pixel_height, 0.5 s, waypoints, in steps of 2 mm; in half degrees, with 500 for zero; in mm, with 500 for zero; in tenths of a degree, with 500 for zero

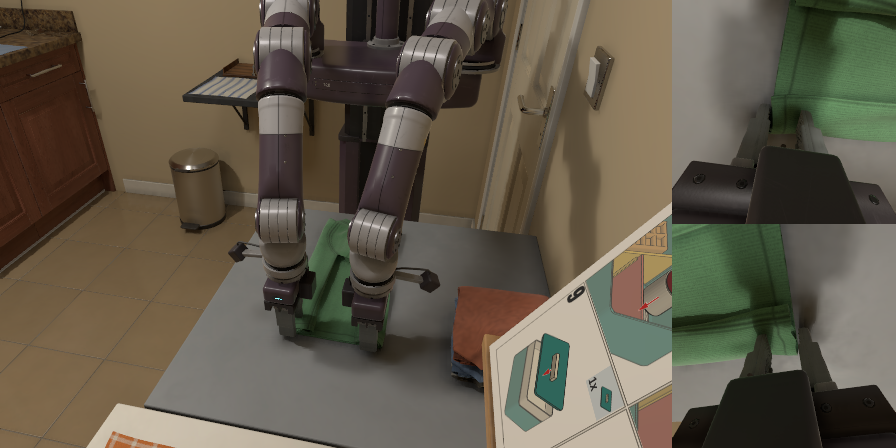R -76 604 625, 2 99 10, -22 11 -97, 32. L 62 606 594, 2 99 11, 22 -11 97, 31. Base. Camera 1424, 0 54 84, 100 -1 0

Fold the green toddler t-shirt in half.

R290321408500500500500 L369336406500500500500
